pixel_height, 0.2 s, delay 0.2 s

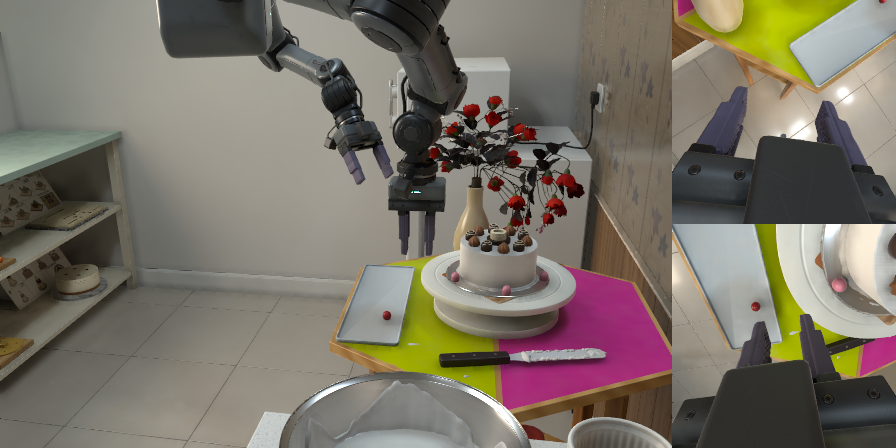R 131 411 1032, 1 100 0, 98 -1 -20, 32. L 74 370 1377, 35 78 -51, -82 0 -57, 70. Base. Camera 553, -1 33 94, 100 3 0

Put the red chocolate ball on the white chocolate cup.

R389284073500500500500 L373173183 B500500500
